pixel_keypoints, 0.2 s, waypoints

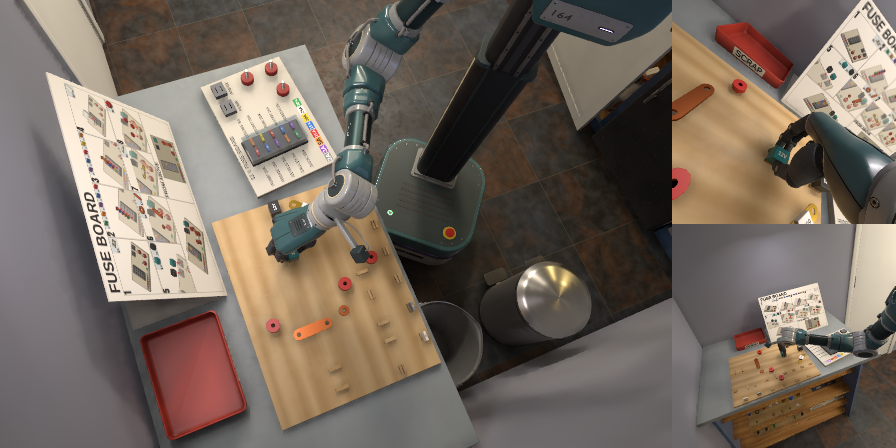R -91 56 1036, -14 32 94, -92 30 -24, 16, tips 15 30 124, 23 61 125, 6 61 125, -10 40 64, -21 39 57. Base. Camera 1045, 8 -31 -95

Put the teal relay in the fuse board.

R458510489460534488451539492t504531486i498482493m499485492r500500497l501501498 B500500500
